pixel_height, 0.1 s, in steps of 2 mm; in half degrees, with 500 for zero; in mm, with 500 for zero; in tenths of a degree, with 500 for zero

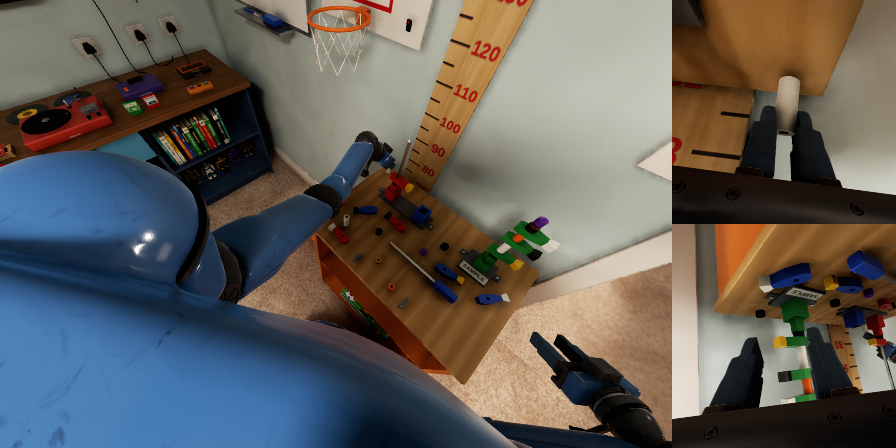R 474 565 44, 8 64 76, -99 0 11, 42. L 224 667 713, 55 75 36, -55 0 83, 18. Base. Camera 1443, 0 85 53, 100 0 0

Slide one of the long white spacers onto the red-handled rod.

R549341439 L392156407500501499482 B500500500
